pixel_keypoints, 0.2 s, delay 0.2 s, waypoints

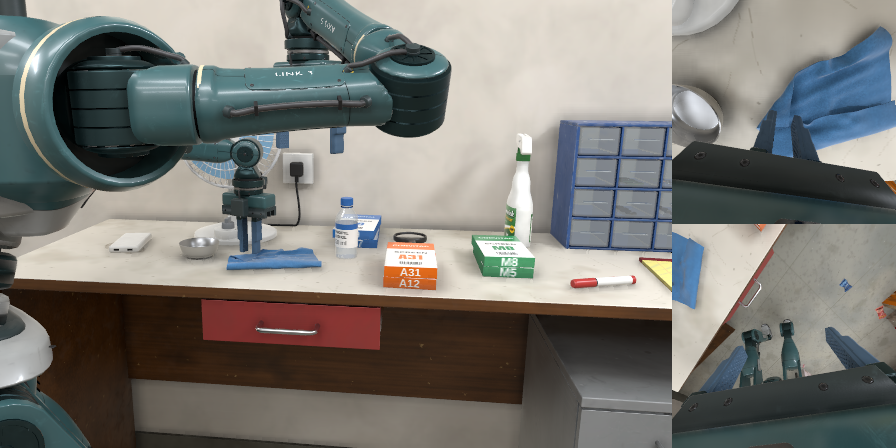R -42 -125 900, 0 98 22, 72 15 -67, 110. L -190 51 1293, -1 98 22, 90 10 -43, 22. Base. Camera 469, 1 -98 -22

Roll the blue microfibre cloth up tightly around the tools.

R471258500 L413464502423545502407541502 B500500500
